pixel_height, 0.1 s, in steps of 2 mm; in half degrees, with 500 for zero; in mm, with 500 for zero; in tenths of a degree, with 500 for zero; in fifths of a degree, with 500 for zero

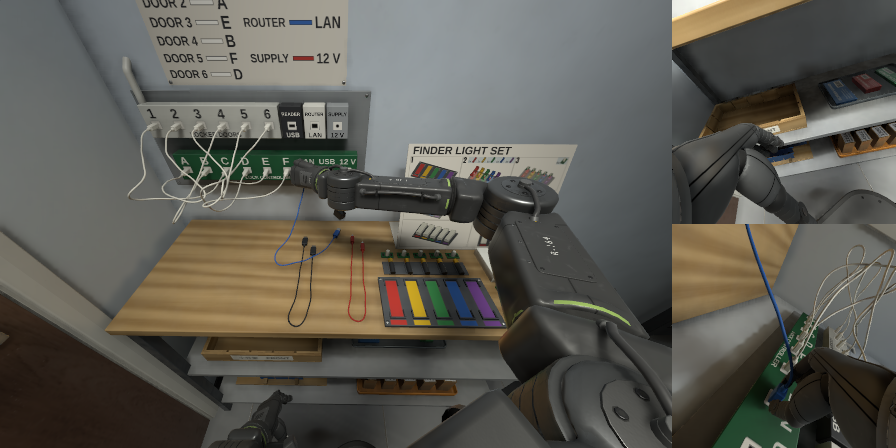R -79 293 570, 1 20 98, -100 0 1, 4, tips 13 28 104, 13 53 106, 6 38 52, -9 36 47, -19 35 43. L -103 665 103, 39 92 -8, 28 -20 -94, 81, tips 13 10 103, 18 -89 104, 3 -90 105, -11 -90 102, -24 -88 86. Base. Head -24 40. Camera 1326, 0 64 77, 100 0 0

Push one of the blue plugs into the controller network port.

R306172516500500500501t501498500i500501500m500500500r500500500l500500500 L289422330500500500500 B500500500 E500500
